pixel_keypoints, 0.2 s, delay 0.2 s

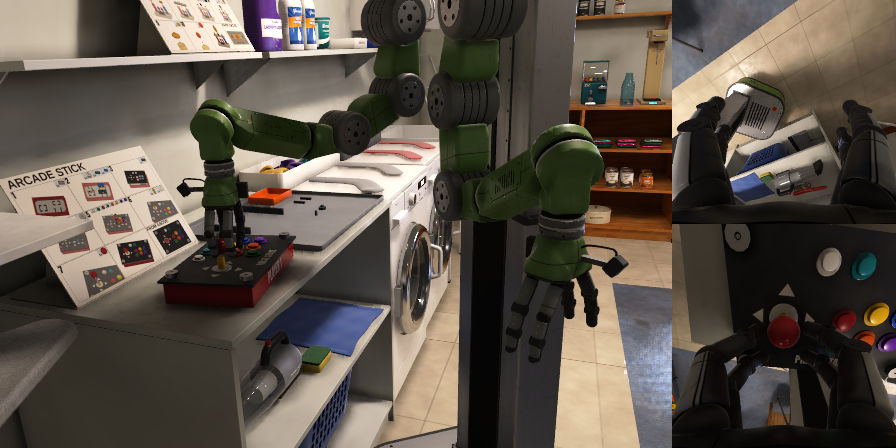R -224 46 1156, 4 96 29, 8 -29 95, 38, tips 18 -27 147, 18 27 147, -18 27 147, -18 -27 146. L 317 155 815, 5 95 29, -79 22 -58, 126, tips 18 74 147, 18 -74 147, -18 -74 147, -18 74 147. Base. Camera 477, -5 -96 -29

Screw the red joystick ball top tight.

R386448505393537508391525502t500500500i500500500m500500500r500500500 L720542500685683500741634500
